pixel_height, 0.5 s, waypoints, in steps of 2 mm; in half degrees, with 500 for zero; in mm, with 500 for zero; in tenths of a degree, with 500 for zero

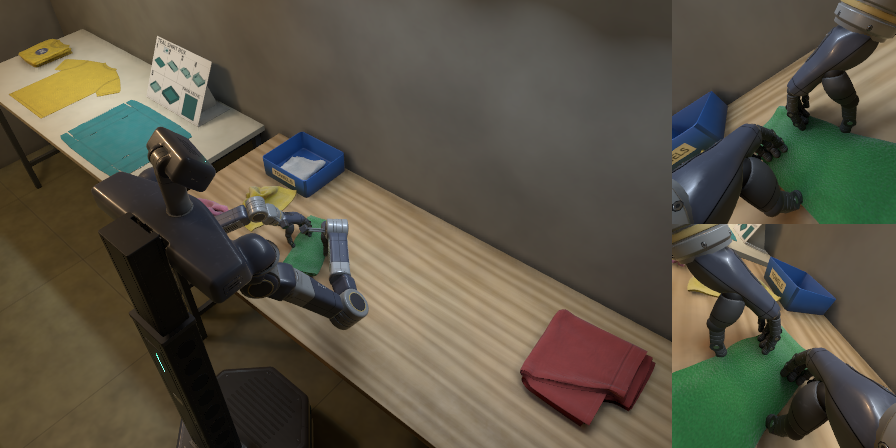R -127 1485 1432, -17 99 4, -3 -5 100, 57, tips 15 11 124, 21 82 125, 4 83 125, -12 84 121, -28 85 109. L -215 1484 1467, 15 98 -9, -73 5 -68, 57, tips 15 -10 124, 21 -83 126, 4 -83 125, -12 -83 122, -27 -86 110. Base. Camera 2305, -4 69 72, 100 6 0

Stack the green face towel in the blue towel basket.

R324244409500500500485t500508500i500491500m500492500r500492500l500489500 L300238410500500500485t500493500i500508500m500508500r500508500l500506499 B500500500
